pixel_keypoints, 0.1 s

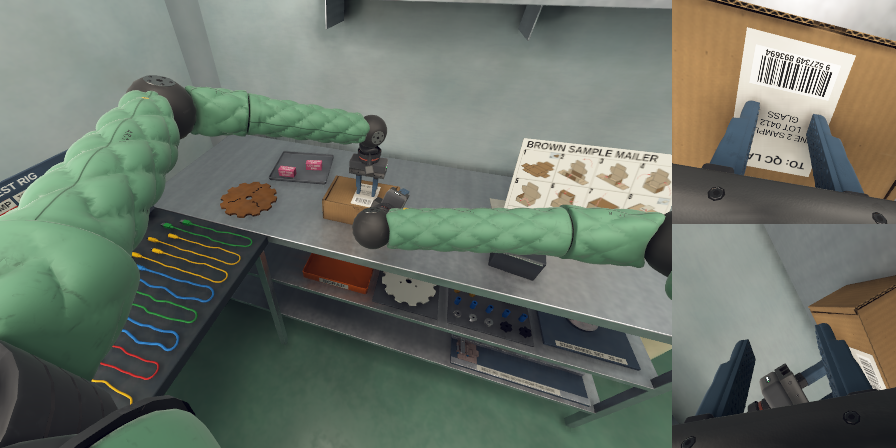R 175 -61 767, 46 -34 82, -32 80 51, 50. L 101 -109 929, 1 72 69, -95 -21 23, 40. Base. Camera 658, 0 -73 -69

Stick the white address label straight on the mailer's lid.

R550485494570449495559481495 L530406477518451479536457478 B500500500
